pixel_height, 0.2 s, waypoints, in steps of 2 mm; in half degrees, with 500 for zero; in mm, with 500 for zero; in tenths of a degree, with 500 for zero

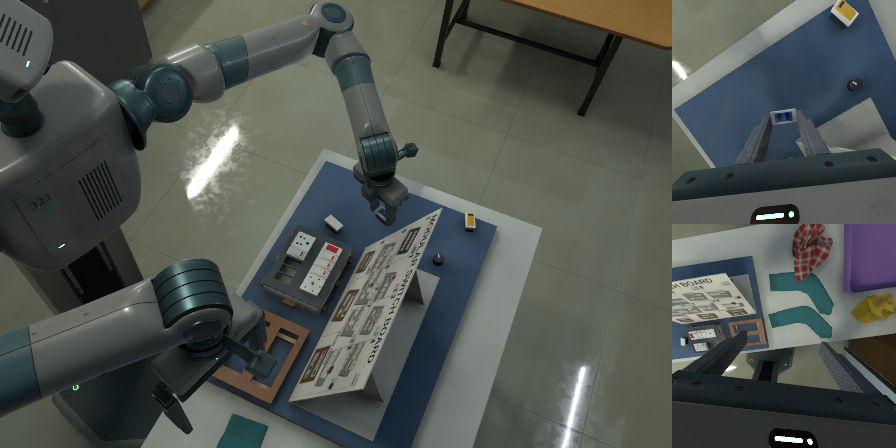R -132 854 302, 0 100 0, -65 0 -76, 128. L 150 1242 870, 13 98 12, 67 0 -74, 44. Base. Camera 2133, 2 83 56, 100 -3 0

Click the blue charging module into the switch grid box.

R221385640500500500500 L342223461500477501488 B499500500
